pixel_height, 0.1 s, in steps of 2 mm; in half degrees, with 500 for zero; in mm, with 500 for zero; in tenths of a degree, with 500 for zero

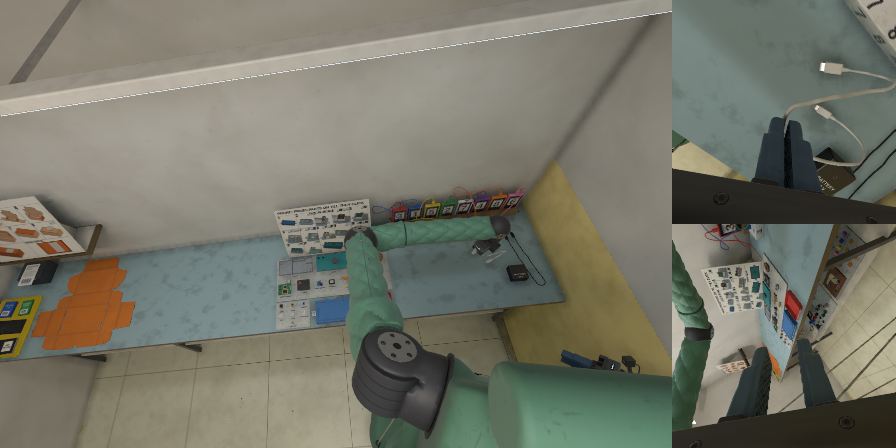R 586 1130 146, -72 43 55, 26 90 -35, 24. L 466 1263 578, 0 100 1, 82 0 57, 3. Base. Camera 1422, -10 85 51, 99 11 0

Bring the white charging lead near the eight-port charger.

R565356146 L470260058500500500501 B500500500
